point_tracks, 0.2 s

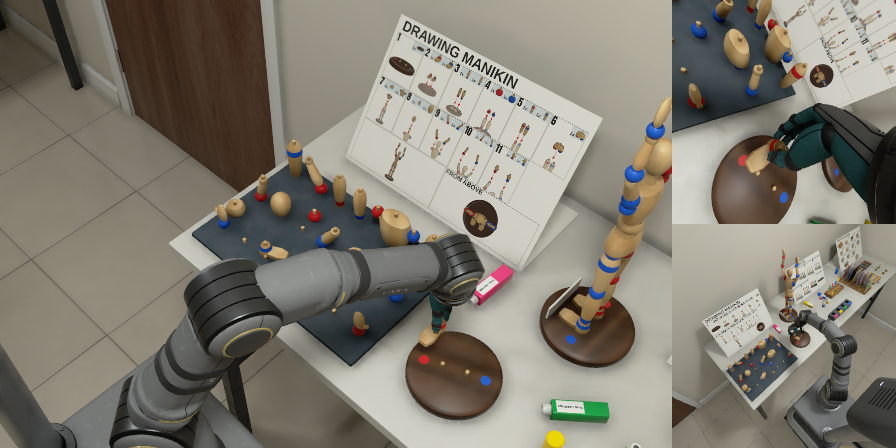R 158 148 1184, -9 82 56, 33 -51 80, 16, tips 12 25 105, 20 54 105, 5 55 105. Base. Camera 1885, -1 -65 -76
0: (451.5, 257.0, 1.117)
1: (435.2, 326.7, 1.170)
2: (440.5, 312.2, 1.199)
3: (0.012, 0.025, 0.105)
4: (0.020, 0.054, 0.105)
5: (0.005, 0.055, 0.105)
base: (0.000, 0.000, 0.000)

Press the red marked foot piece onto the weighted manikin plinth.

0: (451.4, 274.3, 1.114)
1: (441.5, 341.5, 1.172)
2: (442.1, 332.1, 1.189)
3: (0.014, 0.034, 0.102)
4: (0.020, 0.051, 0.104)
5: (0.005, 0.051, 0.104)
